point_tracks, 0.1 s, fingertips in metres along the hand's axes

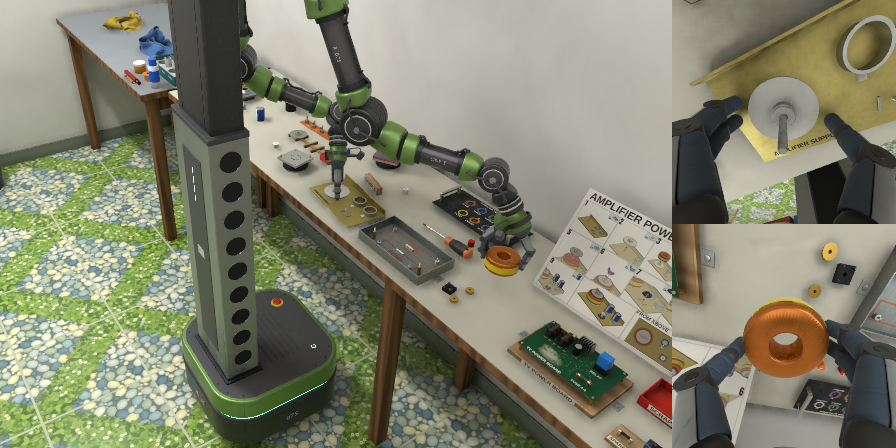R 432 88 1592, -4 82 58, -84 -34 42, 79, tips 0 -48 145, 12 48 147, -12 49 147. L 4 -123 2026, -2 81 58, -1 58 -81, 90, tips 0 54 145, 12 -52 146, -12 -54 147. Base. Camera 1101, 4 -81 -58
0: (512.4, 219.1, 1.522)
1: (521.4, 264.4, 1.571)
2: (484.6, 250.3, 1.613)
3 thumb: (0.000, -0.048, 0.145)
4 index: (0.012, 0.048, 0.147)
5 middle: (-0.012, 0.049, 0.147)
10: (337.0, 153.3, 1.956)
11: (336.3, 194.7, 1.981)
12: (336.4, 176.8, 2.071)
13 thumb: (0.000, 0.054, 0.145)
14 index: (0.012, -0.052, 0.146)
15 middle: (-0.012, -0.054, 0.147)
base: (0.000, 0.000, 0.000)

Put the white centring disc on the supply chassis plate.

0: (493.4, 201.5, 1.562)
1: (500.0, 245.2, 1.614)
2: (469.8, 233.9, 1.649)
3 thumb: (0.000, -0.008, 0.136)
4 index: (0.012, 0.016, 0.142)
5 middle: (-0.012, 0.015, 0.142)
10: (337.4, 141.2, 1.933)
11: (336.8, 183.1, 1.958)
12: (336.9, 165.7, 2.048)
13 thumb: (0.000, 0.052, 0.145)
14 index: (0.012, -0.051, 0.146)
15 middle: (-0.012, -0.052, 0.147)
